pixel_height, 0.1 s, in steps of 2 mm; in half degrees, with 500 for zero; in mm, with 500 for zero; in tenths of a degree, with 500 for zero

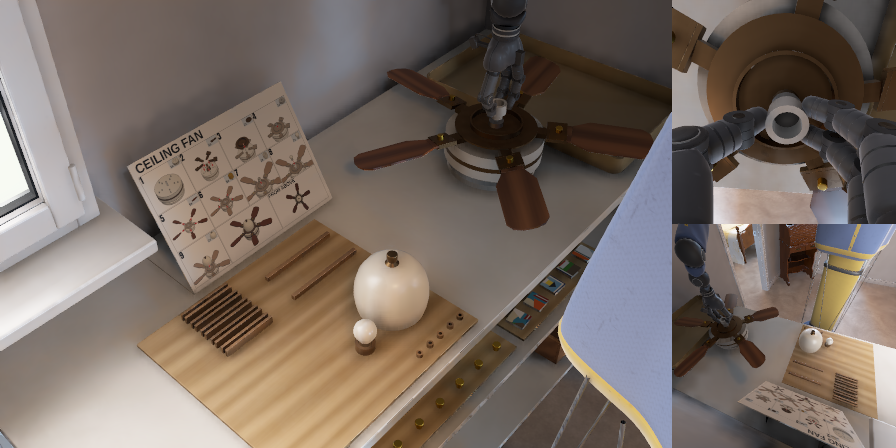R 350 1020 1558, 1 100 0, 65 -1 76, 30, tips 0 -26 176, 15 26 177, -15 26 178. Base. Camera 1996, -2 66 75, 100 3 0

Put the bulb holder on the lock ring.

R496103488500533500485t500509497i500493498m500492498 B500500500
